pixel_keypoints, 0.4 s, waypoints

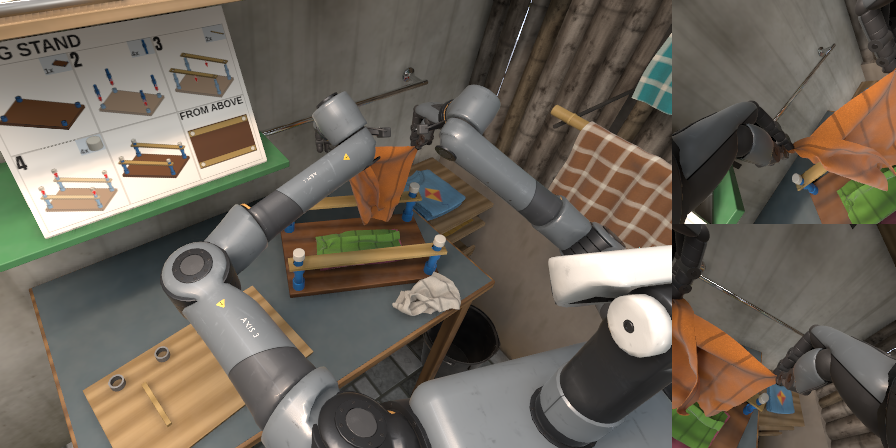R 186 -186 1006, -12 54 84, -24 -83 50, 0, tips 15 42 123, 24 49 125, 6 50 126, -13 48 121. L -6 -166 972, -8 54 84, 9 84 -53, 0, tips 12 -47 122, 24 -50 124, 6 -54 128, -13 -48 121. Base. Camera 1730, 7 -70 -71

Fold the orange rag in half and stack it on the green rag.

R598319497581384496579374496t506529486i498482491m500489495r500500500 L501324492497391493496381493t510473486i499516493m500516492r500499501 B500500500
